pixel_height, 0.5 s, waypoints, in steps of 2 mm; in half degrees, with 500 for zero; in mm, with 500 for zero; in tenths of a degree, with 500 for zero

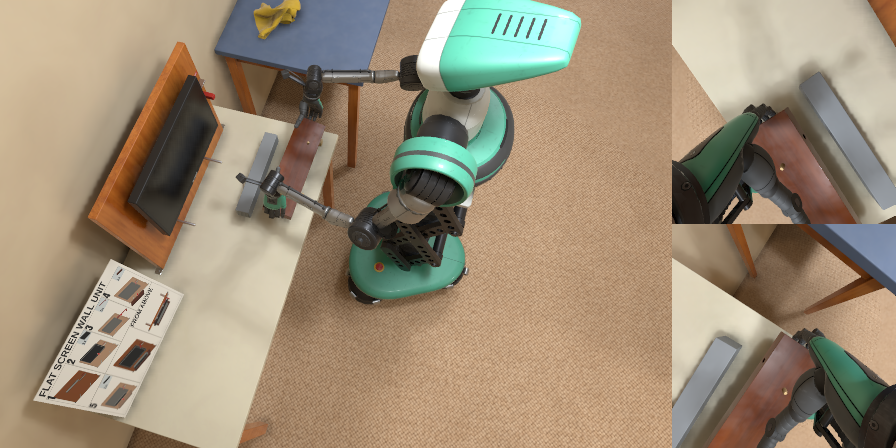R -154 1463 958, -32 70 -64, 17 71 69, 96, tips 15 -36 107, 21 130 108, 4 130 108, -13 131 105, -31 125 83. L -237 1461 693, 8 68 72, 23 -72 66, 96, tips 15 36 106, 21 -130 107, 4 -131 108, -12 -131 104, -31 -125 83. Base. Camera 2302, -2 93 36, 100 2 0

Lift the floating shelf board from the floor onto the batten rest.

R298128416495500502500t500500500i500494503m500475509r500500500l500500500 L274186417505500499500t499500500i500504503m501528509r501502502l500499500 B500500500
